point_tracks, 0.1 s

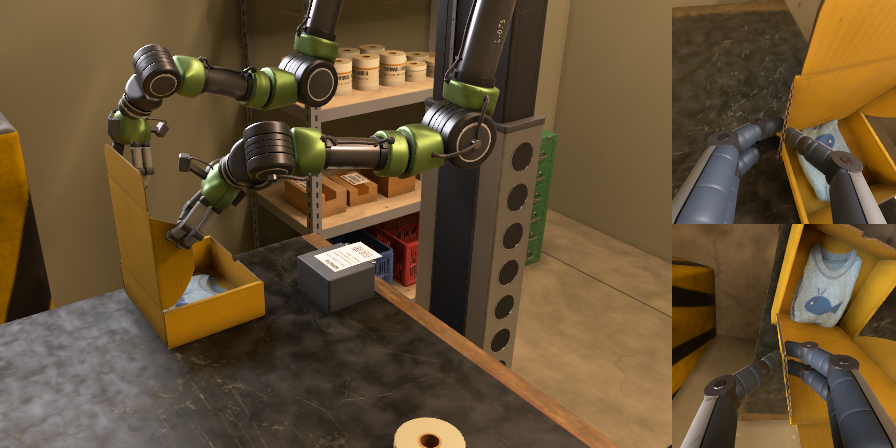R -399 -68 1370, -7 98 17, 82 16 -55, 0, tips 0 -8 142, 12 7 144, -12 7 144. L -266 20 1191, -66 72 20, -21 -44 87, 0, tips 0 7 142, 12 -7 144, -12 -9 144. Base. Camera 1612, 0 -90 -44
0: (129.0, 124.9, 1.349)
1: (124.1, 186.9, 1.376)
2: (131.0, 188.3, 1.365)
3: (0.000, -0.008, 0.142)
4: (0.012, 0.007, 0.144)
5: (-0.012, 0.007, 0.144)
10: (221.7, 182.2, 1.167)
11: (176.1, 232.1, 1.200)
12: (176.4, 237.5, 1.182)
13: (0.000, 0.007, 0.142)
14: (0.012, -0.007, 0.144)
15: (-0.012, -0.009, 0.144)
base: (0.000, 0.000, 0.000)

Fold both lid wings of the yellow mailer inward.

0: (133.0, 126.9, 1.344)
1: (127.0, 188.9, 1.372)
2: (132.5, 190.6, 1.358)
3: (0.000, 0.004, 0.137)
4: (0.012, -0.004, 0.139)
5: (-0.012, 0.000, 0.140)
10: (218.9, 179.2, 1.183)
11: (173.5, 230.9, 1.207)
12: (175.5, 236.3, 1.190)
13: (0.000, -0.002, 0.139)
14: (0.012, 0.003, 0.139)
15: (-0.012, 0.003, 0.139)
